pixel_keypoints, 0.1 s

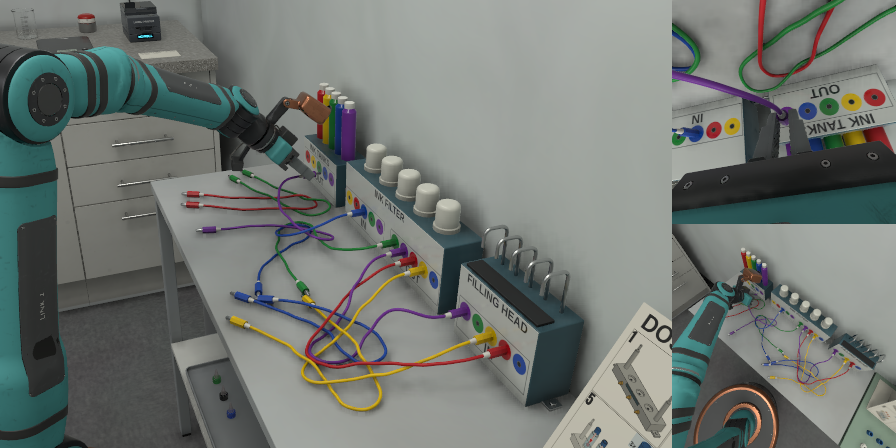R -65 -114 1560, 64 50 58, -40 -43 81, 13. Camera 710, 2 -89 -46

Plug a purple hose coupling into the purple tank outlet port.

R434375501473425505470419498
